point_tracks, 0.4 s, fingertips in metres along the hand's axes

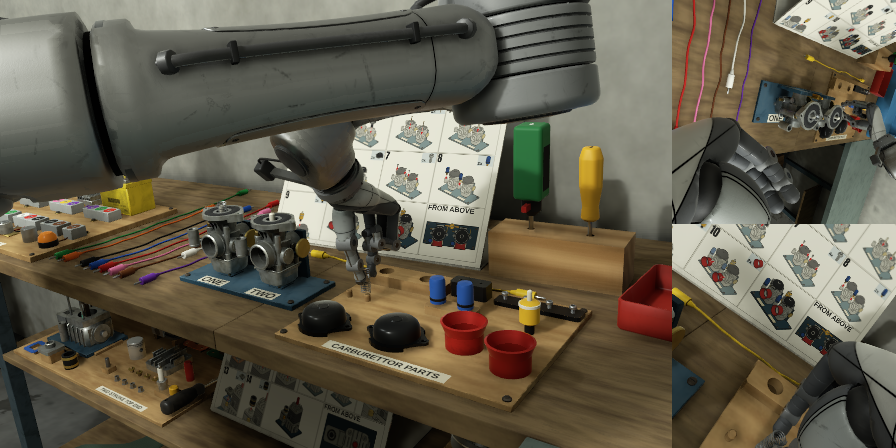R 42 64 896, 9 95 29, 62 -28 74, 3, tips 16 36 134, 17 63 136, 7 47 73, -11 45 64. L -403 -182 1087, 26 9 -96, -54 -81 -22, 22, tips 15 -31 134, 25 -69 136, 6 -70 135, -11 -70 131. Base. Camera 1204, -8 -95 -30
0: (359.0, 185.3, 0.860)
1: (360.7, 271.7, 0.887)
2: (370.1, 266.3, 0.904)
3 thumb: (0.016, 0.036, 0.134)
4 index: (0.017, 0.063, 0.136)
5 middle: (0.007, 0.047, 0.073)
6 ring: (-0.011, 0.045, 0.064)
10: (102.3, 119.7, 1.203)
11: (88.4, 104.4, 1.083)
12: (103.9, 125.4, 1.092)
13 thumb: (0.015, -0.031, 0.134)
14 index: (0.025, -0.069, 0.136)
15 middle: (0.006, -0.070, 0.135)
16 ring: (-0.011, -0.070, 0.131)
base: (0.000, 0.000, 0.000)

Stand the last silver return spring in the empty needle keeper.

0: (338.8, 136.9, 0.854)
1: (341.7, 225.1, 0.882)
2: (350.4, 221.0, 0.897)
3 thumb: (0.016, 0.041, 0.132)
4 index: (0.018, 0.059, 0.134)
10: (102.2, 119.6, 1.203)
11: (88.3, 104.3, 1.083)
12: (103.8, 125.4, 1.092)
13 thumb: (0.015, -0.032, 0.135)
